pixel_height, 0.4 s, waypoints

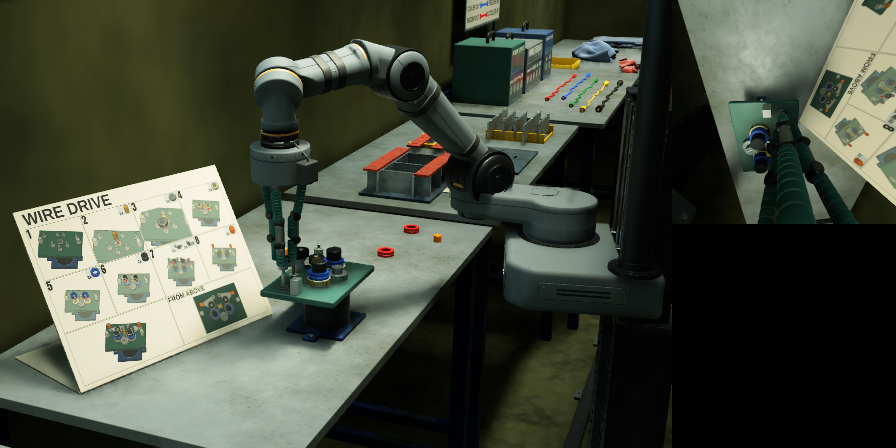R -88 546 1522, 1 100 4, -94 2 -34, 16. Base. Camera 699, 0 31 95, 100 -1 0

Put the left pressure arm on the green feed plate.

R282256149500500500492 B500500499
